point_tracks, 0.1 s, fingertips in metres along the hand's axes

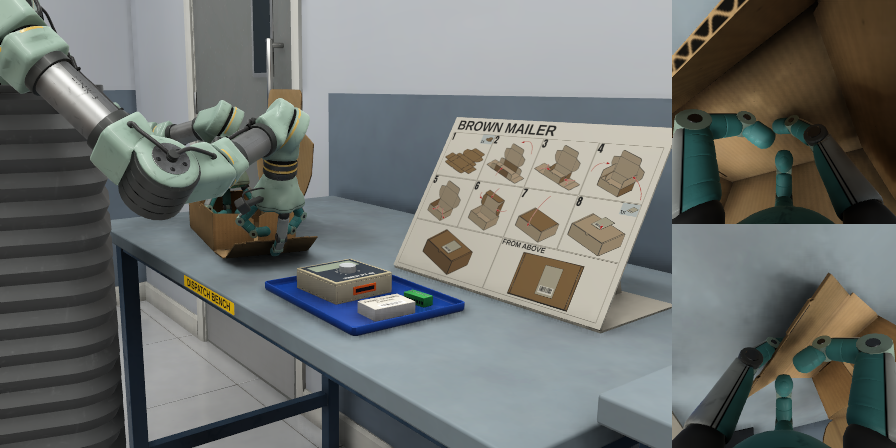R -113 45 1272, -10 89 45, -36 -46 82, 9, tips 0 0 147, 16 10 108, -16 9 108. L -237 7 1558, 4 99 11, -35 -9 93, 14, tips 0 -7 141, 17 -9 108, -17 -10 109. Base. Camera 1125, 0 -98 -20
0: (277.8, 188.1, 1.217)
1: (276.3, 251.1, 1.260)
2: (271.7, 243.4, 1.284)
3 thumb: (0.000, 0.000, 0.147)
4 index: (0.016, 0.010, 0.108)
5 middle: (-0.016, 0.009, 0.108)
10: (227.0, 172.9, 1.545)
11: (228.8, 225.3, 1.574)
12: (231.9, 226.7, 1.543)
13 thumb: (0.000, -0.007, 0.141)
14 index: (0.017, -0.009, 0.108)
15 middle: (-0.017, -0.010, 0.109)
base: (0.000, 0.000, 0.000)

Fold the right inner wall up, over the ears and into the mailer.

0: (276.0, 167.8, 1.222)
1: (274.4, 231.2, 1.265)
2: (269.9, 223.8, 1.289)
3 thumb: (0.000, 0.000, 0.146)
4 index: (0.017, 0.010, 0.108)
5 middle: (-0.017, 0.010, 0.108)
10: (226.4, 181.3, 1.549)
11: (226.3, 232.6, 1.590)
12: (231.3, 235.7, 1.540)
13 thumb: (0.000, 0.036, 0.157)
14 index: (0.016, -0.010, 0.108)
base: (0.000, 0.000, 0.001)
